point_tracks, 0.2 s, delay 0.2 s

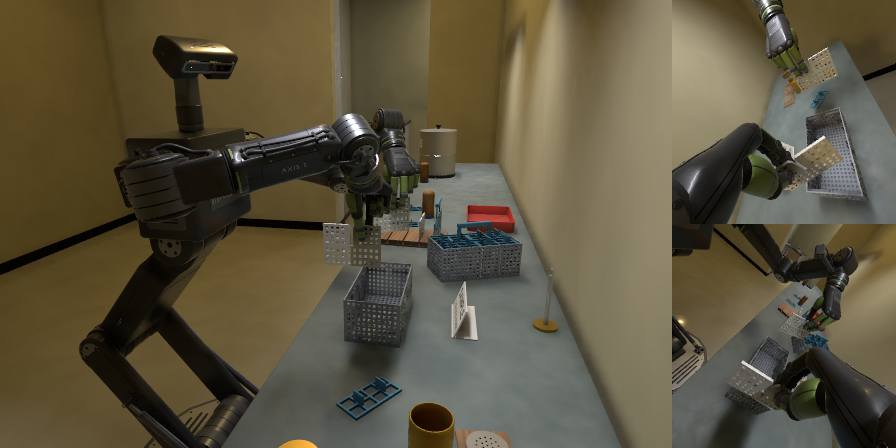R 51 16 863, 4 94 34, 27 -34 90, 0, tips 14 39 124, 24 53 125, 6 54 125, -10 43 56, -22 42 51. L 145 -49 1093, 3 97 23, -19 -22 96, 0, tips 15 -38 124, 23 -51 126, 5 -52 125, -10 -43 56, -22 -42 51. Base. Camera 530, -3 -96 -29
0: (359.5, 170.5, 0.822)
1: (360.0, 233.1, 0.854)
2: (362.3, 229.4, 0.872)
3: (0.014, 0.039, 0.124)
4: (0.024, 0.053, 0.125)
5: (0.006, 0.054, 0.125)
6: (-0.010, 0.043, 0.056)
7: (-0.022, 0.042, 0.051)
10: (394.2, 153.5, 1.066)
11: (393.1, 202.2, 1.103)
12: (395.7, 203.6, 1.083)
13: (0.015, -0.038, 0.124)
14: (0.023, -0.051, 0.126)
15: (0.005, -0.052, 0.125)
16: (-0.010, -0.043, 0.056)
17: (-0.022, -0.042, 0.051)
base: (0.000, 0.000, 0.000)

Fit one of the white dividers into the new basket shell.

0: (359.7, 170.3, 0.823)
1: (360.1, 232.9, 0.855)
2: (362.4, 229.3, 0.873)
3: (0.017, 0.053, 0.119)
4: (0.022, 0.044, 0.122)
5: (0.005, 0.047, 0.122)
10: (394.4, 153.5, 1.067)
11: (393.2, 202.2, 1.103)
12: (395.8, 203.6, 1.084)
13: (0.016, -0.052, 0.118)
14: (0.021, -0.042, 0.121)
15: (0.005, -0.045, 0.122)
17: (-0.021, -0.041, 0.051)
base: (0.002, -0.031, -0.014)
